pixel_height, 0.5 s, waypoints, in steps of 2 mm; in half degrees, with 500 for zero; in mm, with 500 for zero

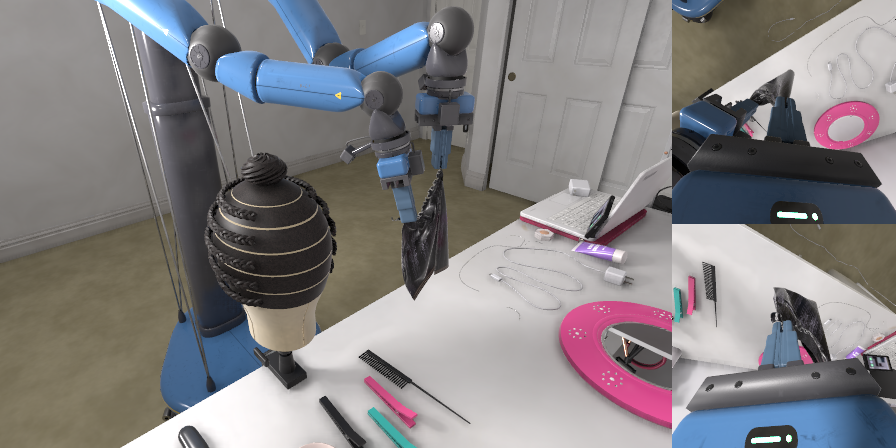R 125 345 699, 25 97 -7, 26 0 97, 2. L 188 262 757, 0 100 0, 100 0 1, 2. Camera 1297, -1 46 89, 100 3 0

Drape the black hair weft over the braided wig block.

R408212477500500500501 L439158519500500500501
